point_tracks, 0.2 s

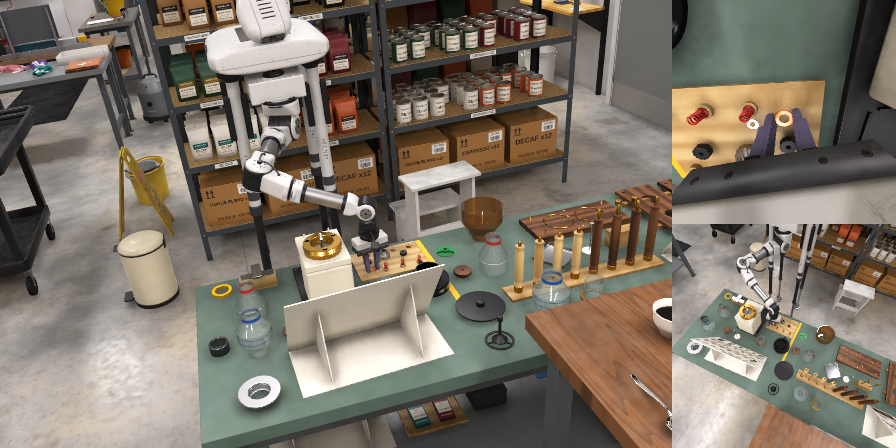R 121 144 1992, 12 86 49, -91 29 -29, 23. Base. Camera 1117, -12 -87 -48
0: (368.3, 235.6, 1.933)
1: (377.2, 264.4, 1.998)
2: (365.6, 268.4, 1.986)
base: (0.000, 0.000, 0.000)

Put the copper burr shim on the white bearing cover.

0: (368.3, 234.8, 1.931)
1: (374.1, 264.7, 1.993)
2: (368.7, 266.6, 1.987)
